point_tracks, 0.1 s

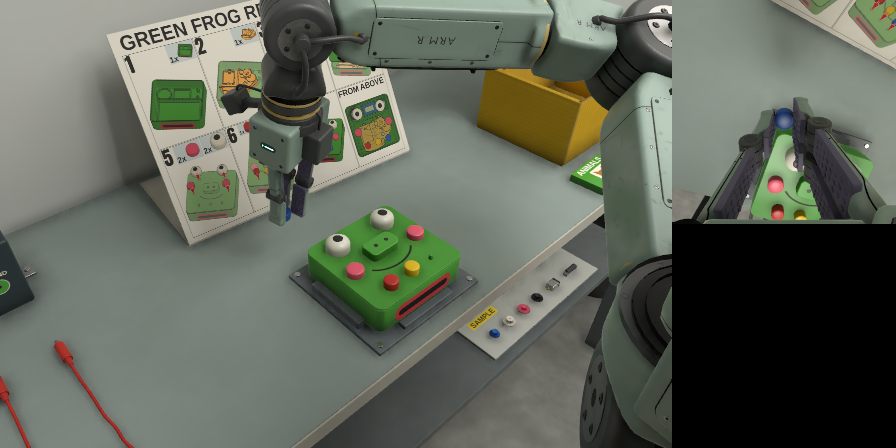R -64 -23 724, -11 68 72, 49 -59 64, 17. Camera 555, -1 -77 -64
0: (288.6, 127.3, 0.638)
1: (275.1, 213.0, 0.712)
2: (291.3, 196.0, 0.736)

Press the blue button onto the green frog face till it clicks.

0: (340.4, 120.7, 0.623)
1: (328.4, 209.0, 0.699)
2: (335.5, 194.6, 0.717)
